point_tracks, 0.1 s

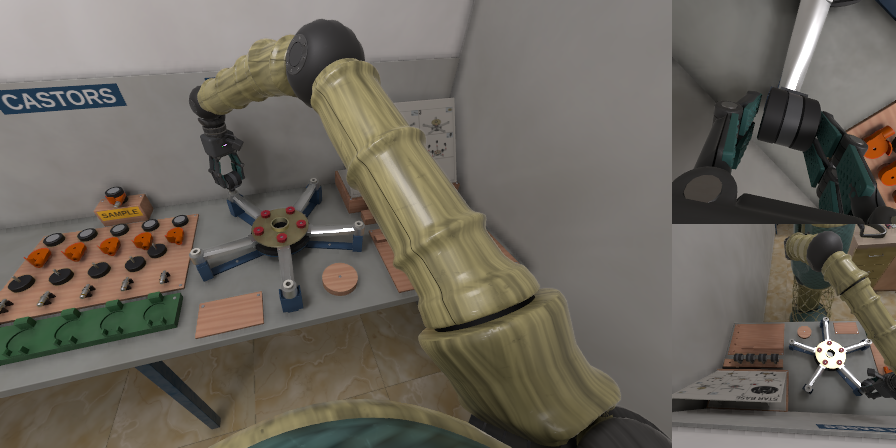R -348 -154 885, 0 75 66, -64 51 -58, 56. Base. Head -24 42. Camera 624, 0 -75 -66
0: (217.9, 140.8, 0.805)
1: (238.2, 171.1, 0.907)
2: (218.0, 180.6, 0.863)
base: (0.000, 0.000, 0.000)
head: (-0.417, 0.725)

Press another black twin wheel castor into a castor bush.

0: (216.4, 128.6, 0.779)
1: (237.6, 161.0, 0.881)
2: (216.7, 170.4, 0.837)
head: (-0.415, 0.725)
